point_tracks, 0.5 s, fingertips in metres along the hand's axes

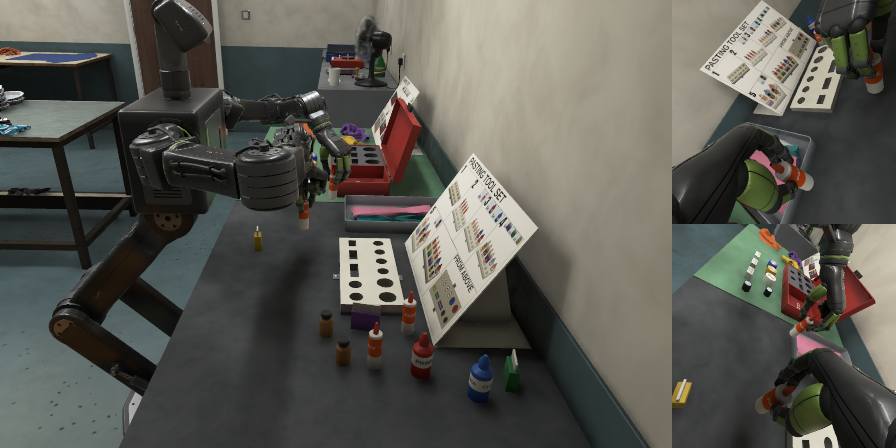R -81 -48 1199, -4 90 44, 34 -40 85, 18, tips 15 32 124, 24 66 125, 6 65 125, -10 43 56, -22 42 51. L -8 -134 1379, -1 90 44, -76 -29 58, 18, tips 15 -31 124, 24 -64 125, 6 -65 124, -10 -43 56, -22 -41 51. Base. Camera 620, 2 -90 -44
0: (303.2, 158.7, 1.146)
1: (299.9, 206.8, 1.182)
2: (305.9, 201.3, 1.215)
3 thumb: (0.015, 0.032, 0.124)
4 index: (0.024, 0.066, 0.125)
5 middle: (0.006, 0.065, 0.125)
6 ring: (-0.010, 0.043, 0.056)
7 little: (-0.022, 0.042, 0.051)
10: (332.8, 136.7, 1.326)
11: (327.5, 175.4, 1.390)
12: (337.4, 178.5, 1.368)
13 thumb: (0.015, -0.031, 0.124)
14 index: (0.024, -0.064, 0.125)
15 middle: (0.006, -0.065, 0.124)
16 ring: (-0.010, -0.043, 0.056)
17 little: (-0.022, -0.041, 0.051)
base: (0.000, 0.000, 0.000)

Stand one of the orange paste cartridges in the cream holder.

0: (332.7, 148.7, 1.115)
1: (327.8, 196.9, 1.160)
2: (333.7, 194.4, 1.176)
3 thumb: (0.017, 0.045, 0.120)
4 index: (0.023, 0.058, 0.123)
5 middle: (0.006, 0.060, 0.124)
6 ring: (-0.010, 0.044, 0.055)
10: (349.8, 126.0, 1.306)
11: (344.9, 166.7, 1.363)
12: (352.2, 167.8, 1.355)
13 thumb: (0.017, -0.044, 0.121)
14 index: (0.023, -0.055, 0.123)
15 middle: (0.006, -0.059, 0.123)
16 ring: (-0.011, -0.042, 0.056)
17 little: (-0.021, -0.041, 0.051)
